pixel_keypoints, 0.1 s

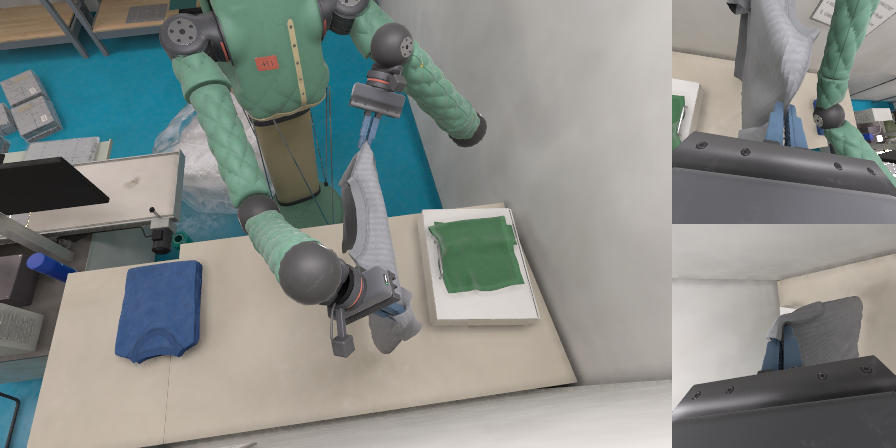R 105 155 607, 68 42 60, -73 49 48, 3. L 64 -179 782, -25 93 27, -97 -22 -13, 4. Base. Camera 1313, -3 -46 -89

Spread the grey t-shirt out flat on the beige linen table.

R522599508569626511560631507 L547299505528379508535382507 B500500500
